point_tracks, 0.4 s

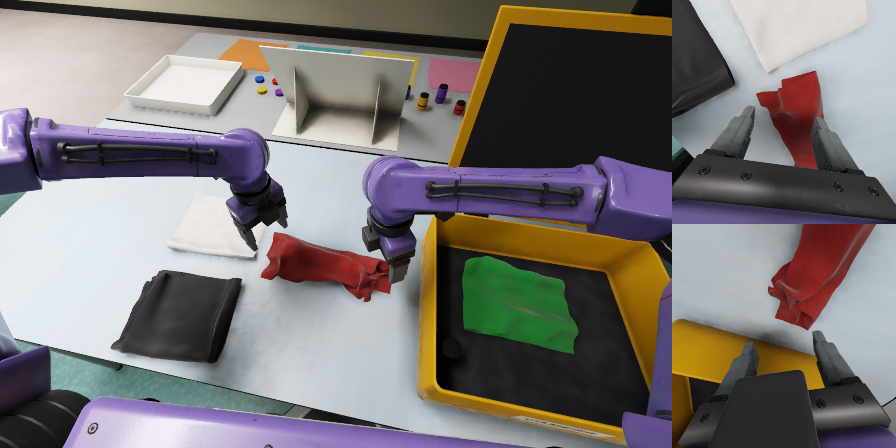R 102 70 584, 10 59 80, -31 -74 59, 70. L -146 17 628, 0 58 81, 70 -58 42, 70. Base. Head 6 54. Camera 643, 0 -58 -81
0: (389.8, 222.5, 0.488)
1: (396.7, 278.5, 0.557)
2: (377.7, 241.0, 0.610)
10: (253.4, 193.2, 0.530)
11: (282.2, 218.8, 0.647)
12: (248.4, 244.0, 0.609)
base: (0.000, 0.000, 0.000)
head: (0.100, 0.950)

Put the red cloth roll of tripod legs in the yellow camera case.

0: (389.3, 219.8, 0.494)
1: (392.9, 278.3, 0.560)
2: (388.3, 237.1, 0.617)
10: (255.4, 187.6, 0.540)
11: (280.2, 211.1, 0.661)
12: (253.5, 241.7, 0.614)
